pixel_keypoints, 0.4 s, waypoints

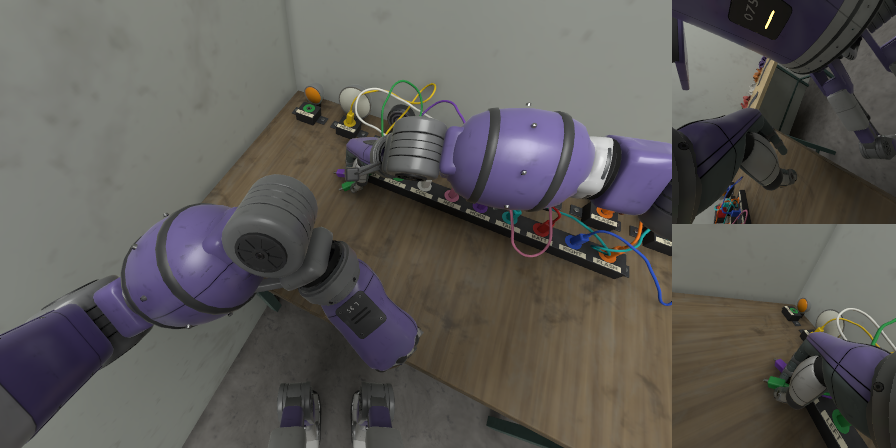R 34 -85 571, -14 50 85, -26 -85 45, 1, tips 15 35 124, 16 58 125, 7 44 68, -10 40 60. L 68 138 366, 38 28 88, -55 -69 46, 15, tips 15 -26 124, 15 -67 126, 6 -44 75, -10 -40 66. Base. Head 0 62. Camera 483, 0 -47 -88

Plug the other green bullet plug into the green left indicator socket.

R528366487516438492513430487t502518493i503483493m500500496r500501497 L522664500543640497557670503t500500500i500500500m500500500r500500500 B500500500
